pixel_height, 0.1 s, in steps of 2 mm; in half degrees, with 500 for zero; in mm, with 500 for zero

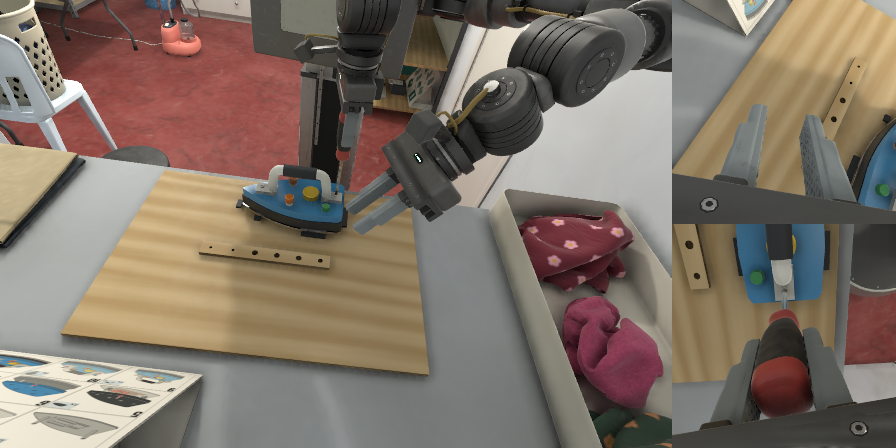R 58 347 522, 0 100 0, -9 0 100, 29. L 70 328 304, -68 71 -18, -26 0 97, 26. Camera 1367, 8 75 65, 99 -11 0

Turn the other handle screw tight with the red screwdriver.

R345134509500570500472 L359215519
